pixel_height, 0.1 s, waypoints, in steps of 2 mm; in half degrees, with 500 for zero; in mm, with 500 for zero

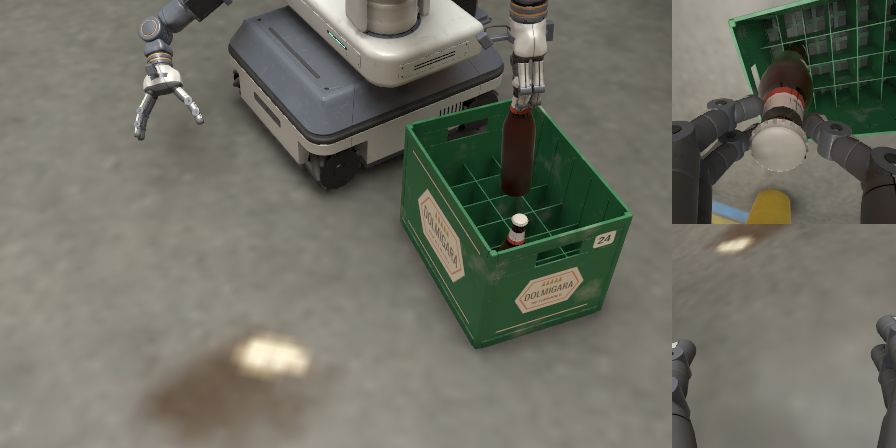R -406 1274 1560, 18 47 -86, -97 21 -9, 126, tips 0 -75 146, 12 74 147, -12 74 147. L 311 896 1173, 7 99 -11, -8 12 99, 26, tips 0 22 145, 12 -23 146, -12 -19 146. Camera 1436, -1 72 70, 100 1 0

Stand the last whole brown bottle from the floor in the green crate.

R168125082 L548109240512497504486t500480492i500518493m500512496
